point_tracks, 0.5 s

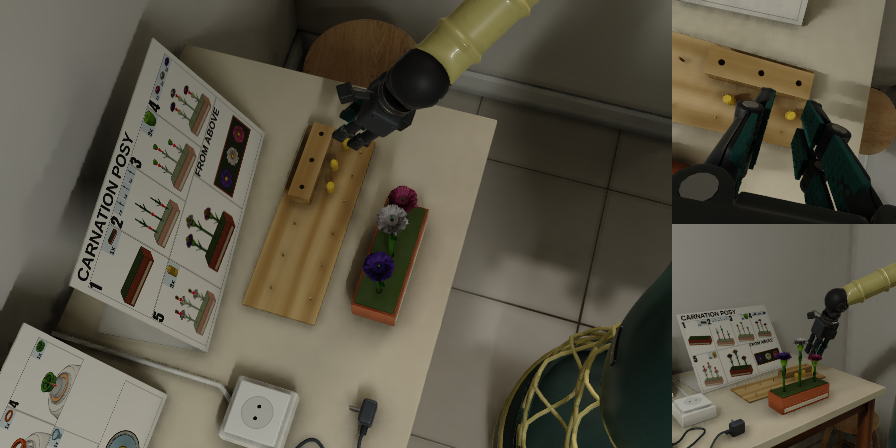R 29 -161 1448, -40 21 89, 33 -87 36, 28. Base. Camera 1382, -4 -40 -92
0: (384.5, 103.1, 1.341)
1: (347.4, 139.3, 1.439)
2: (356.7, 115.3, 1.456)
base: (0.000, 0.000, 0.000)

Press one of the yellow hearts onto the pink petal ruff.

0: (381.4, 100.2, 1.379)
1: (345.3, 134.5, 1.478)
2: (353.8, 112.6, 1.494)
